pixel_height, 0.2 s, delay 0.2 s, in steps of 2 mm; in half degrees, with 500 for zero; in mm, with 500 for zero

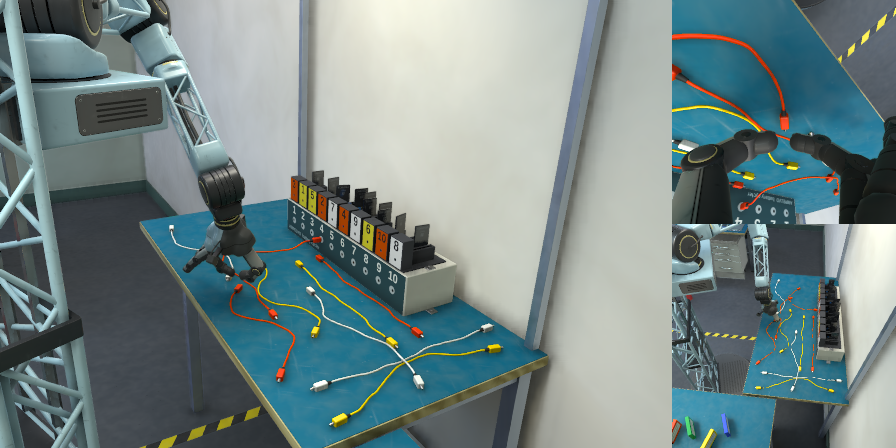R -226 645 1256, 5 95 32, -94 -7 34, 14, tips 0 -20 158, 30 125 157, 0 17 160, -30 125 157. Camera 1493, 1 37 93, 100 -4 0

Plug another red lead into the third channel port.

R236277422499500501499t500500501i500500500m500500500r500500500
